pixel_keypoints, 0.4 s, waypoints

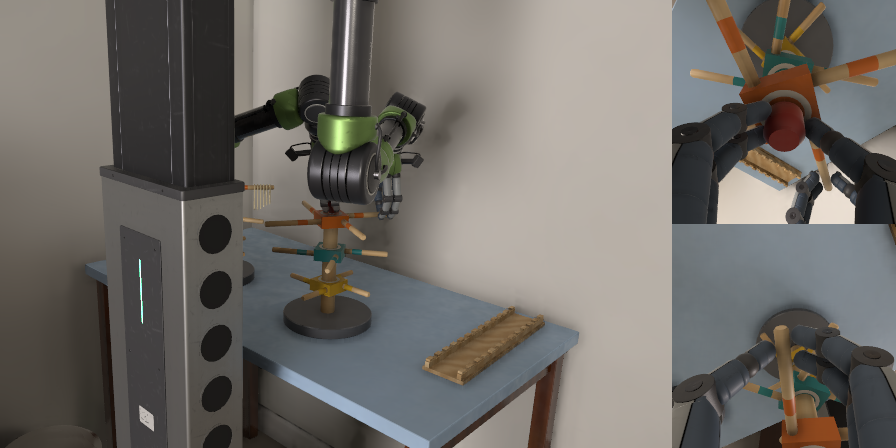R 108 -30 1417, -4 96 26, 33 26 -91, 13, tips 0 -15 145, 12 14 146, -12 15 146. L -10 -46 1350, 10 96 25, 7 -26 96, 26, tips 0 24 145, 12 -18 146, -12 -19 147. Base. Camera 582, 4 -96 -26

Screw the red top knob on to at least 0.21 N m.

R549401500542475502549482498t500500500i500500500m500500500 L490384506497466493491469508t500485495i500511496m500512495 B500500500
